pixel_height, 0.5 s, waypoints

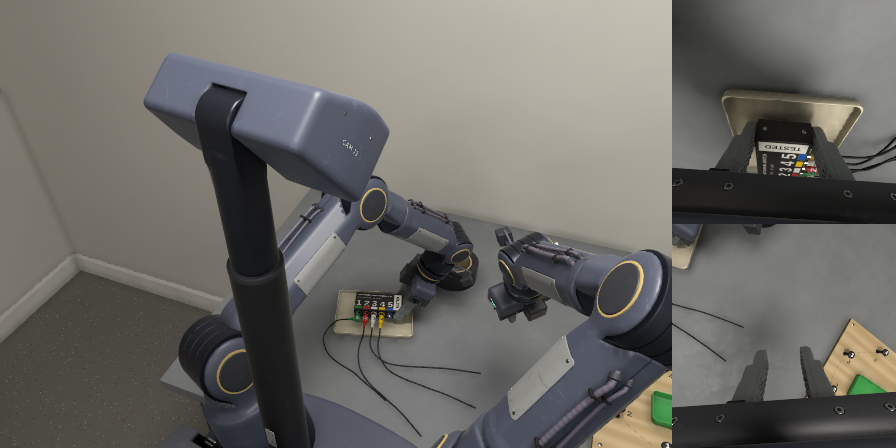R 296 797 719, 18 91 38, 93 -29 24, 33. L 99 997 930, -47 88 6, -12 0 -99, 55. Base. Camera 1030, -3 63 78, 100 5 0

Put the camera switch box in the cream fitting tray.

R521310233 L399308022500501500490 B500500500
